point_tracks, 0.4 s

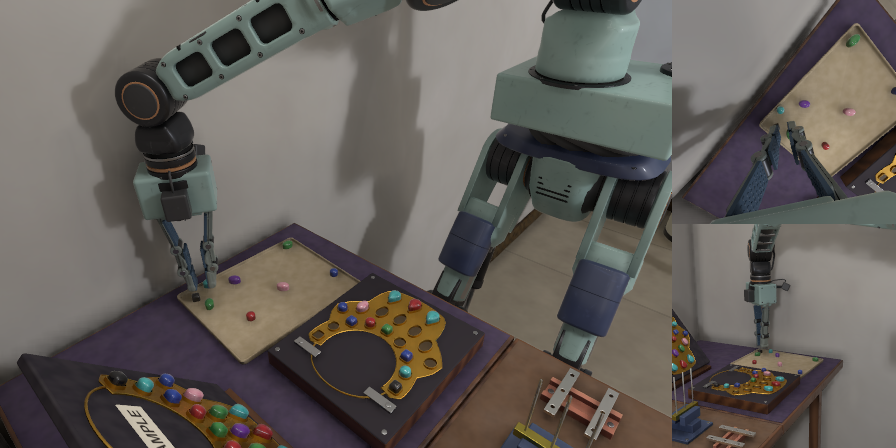R -206 77 710, 4 84 55, 98 -14 15, 16. Base. Camera 494, -3 -84 -54
0: (182.2, 206.0, 0.645)
1: (187.3, 275.5, 0.708)
2: (211.4, 271.7, 0.713)
base: (0.000, 0.000, 0.000)

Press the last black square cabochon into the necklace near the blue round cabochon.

0: (173.4, 210.1, 0.650)
1: (178.5, 279.3, 0.711)
2: (202.6, 275.0, 0.718)
